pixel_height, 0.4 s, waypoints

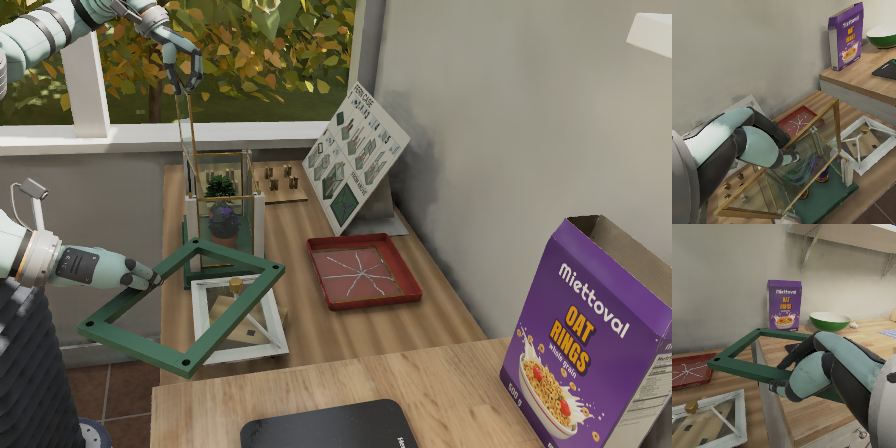R -204 435 527, 41 69 60, 89 -16 -43, 3, tips 10 25 104, 13 52 105, 5 30 62. L -259 329 961, 6 92 -38, -99 0 -16, 0, tips 15 -30 105, 18 -43 103, 5 -41 101. Base. Camera 712, 5 53 85, 100 -9 0

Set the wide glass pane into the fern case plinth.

R147278277500499500497t504527488i505473485m500500500 L183095369501515502500t500487496i499507497m499506496 B500500500
